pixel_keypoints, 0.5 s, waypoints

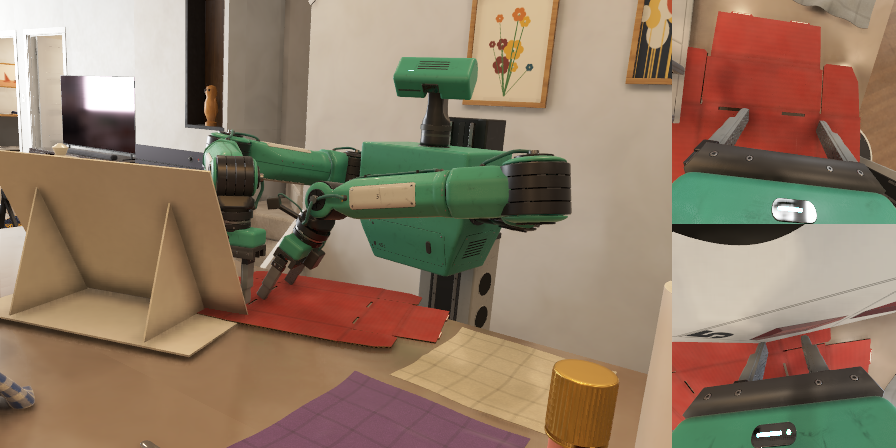R -187 124 988, -6 98 16, -93 -11 35, 50. L -116 121 1116, -50 79 36, 40 -16 90, 101. Base. Camera 1286, 6 -98 -20

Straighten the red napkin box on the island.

R392512491408617490372607492 L467536506455593505426619512
